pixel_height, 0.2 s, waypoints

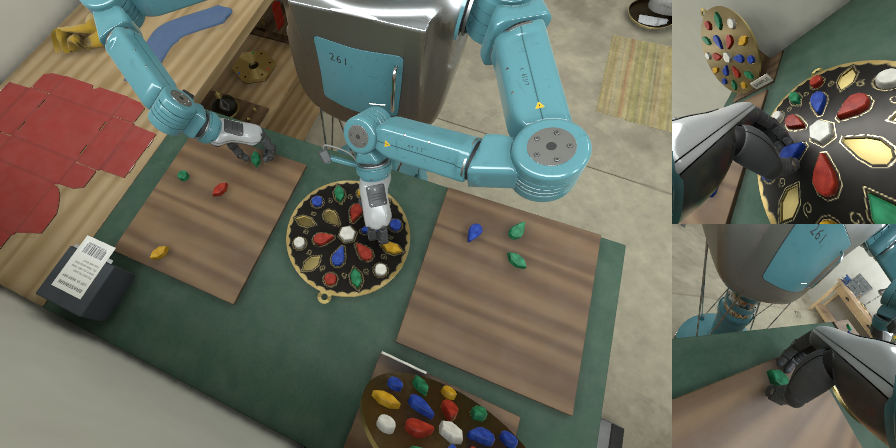R -246 706 489, 0 100 0, 99 0 12, 32, tips 15 23 124, 21 70 125, 4 70 125. L 26 709 294, 0 100 0, -20 0 98, 19, tips 14 -29 124, 21 -62 125, 4 -64 126. Base. Camera 732, -7 92 39, 100 7 0

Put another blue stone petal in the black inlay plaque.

R254154026500500500501t500500500i500501500m500500500 L372227022500500500485t502490498i499505499m500503499 B500500500
